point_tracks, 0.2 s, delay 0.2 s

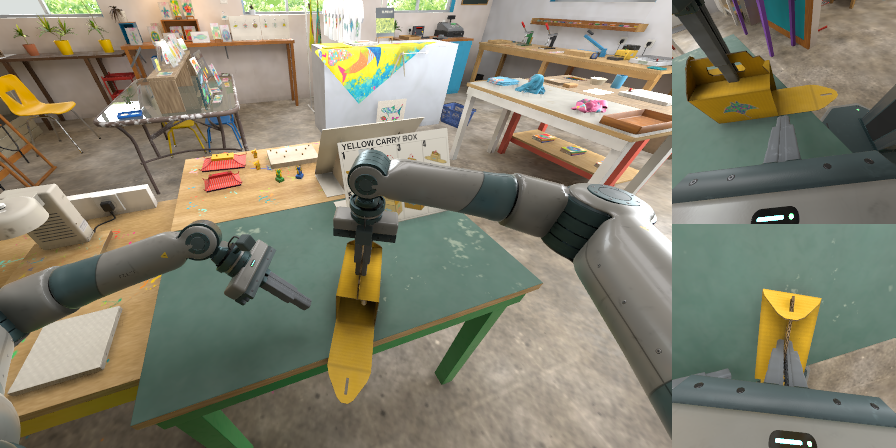R 61 109 642, 0 77 64, 99 11 -13, 3. L -73 180 604, 74 58 33, -16 64 -75, 0. Base. Head 10 40. Camera 616, 0 -76 -65
0: (363.7, 230.8, 0.565)
1: (355.5, 267.1, 0.644)
2: (365.0, 268.4, 0.641)
10: (259.2, 274.8, 0.564)
11: (302.0, 305.8, 0.596)
12: (304.2, 298.2, 0.611)
base: (0.000, 0.000, 0.000)
head: (0.173, 0.698)

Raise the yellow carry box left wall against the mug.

0: (365.4, 214.7, 0.536)
1: (357.0, 254.9, 0.615)
2: (366.2, 256.1, 0.612)
10: (262.7, 325.2, 0.532)
11: (305.5, 355.9, 0.569)
12: (307.8, 346.6, 0.584)
